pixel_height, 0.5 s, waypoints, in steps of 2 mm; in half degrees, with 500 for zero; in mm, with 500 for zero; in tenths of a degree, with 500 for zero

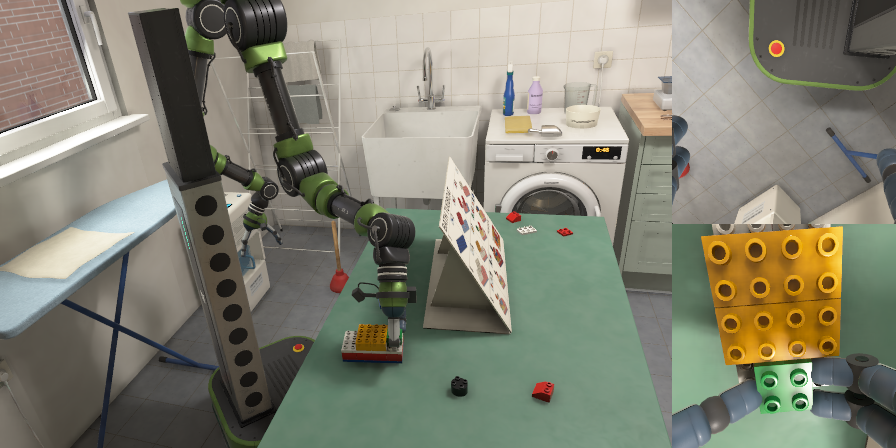R 53 707 849, 1 100 4, 14 -4 99, 26, tips 0 -21 128, 12 22 130, -12 22 130. L -387 905 1692, 4 100 1, -89 4 -46, 126, tips 0 75 145, 12 -74 147, -12 -74 147. Base. Camera 1627, -5 44 89, 99 11 0

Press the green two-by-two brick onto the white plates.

R396345450500500500485t500511495i500488495m500489495 L260246361500500500500i500500500m500500500 B500500500
